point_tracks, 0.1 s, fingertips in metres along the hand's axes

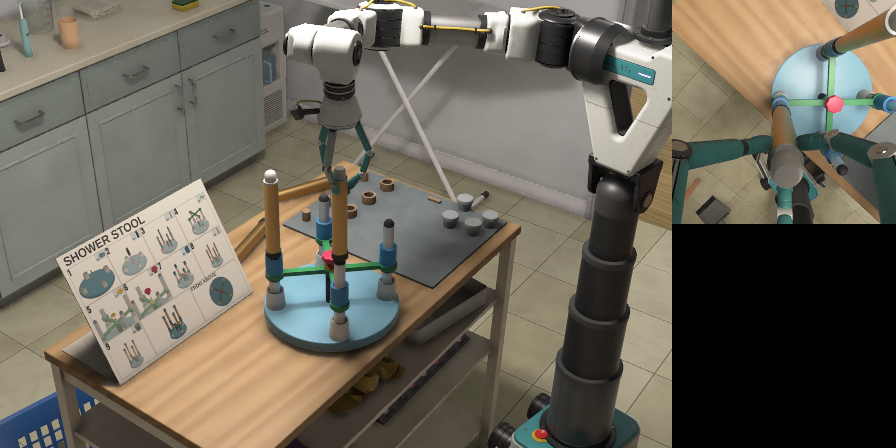R 8 -77 1922, 1 83 56, 38 -52 76, 24, tips 0 -18 197, 16 10 198, -15 9 198. Base. Camera 1383, 0 -84 -54
0: (338.6, 131.6, 1.854)
1: (334.7, 189.8, 1.905)
2: (343.0, 179.1, 1.938)
3 thumb: (0.000, -0.018, 0.197)
4 index: (0.016, 0.010, 0.198)
5 middle: (-0.015, 0.009, 0.198)
base: (0.000, 0.000, 0.000)

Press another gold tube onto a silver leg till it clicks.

0: (338.6, 141.9, 1.866)
1: (332.0, 203.1, 1.906)
2: (345.6, 185.2, 1.961)
3 thumb: (0.000, 0.018, 0.183)
4 index: (-0.035, -0.019, 0.166)
5 middle: (0.034, -0.020, 0.167)
